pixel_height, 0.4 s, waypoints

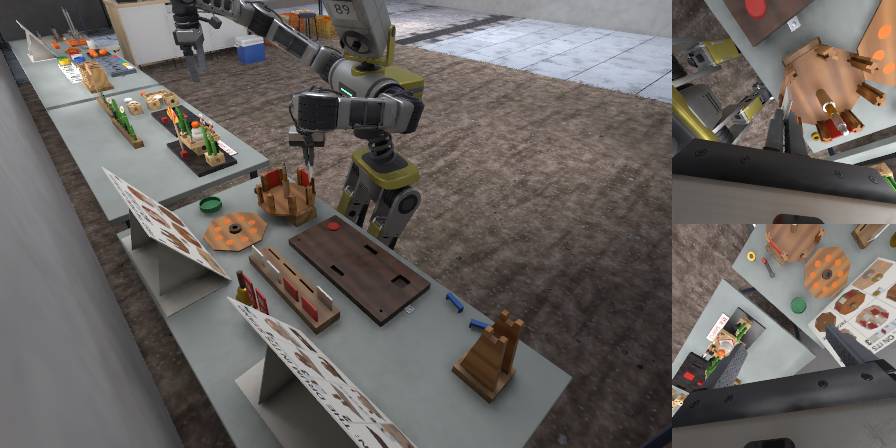R -421 328 1149, 0 100 0, 9 0 -100, 110. L -97 601 1070, 1 100 10, -100 0 8, 4. Base. Camera 800, -1 63 78, 100 1 0

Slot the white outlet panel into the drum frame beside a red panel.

R199070472 L309163192501500501496
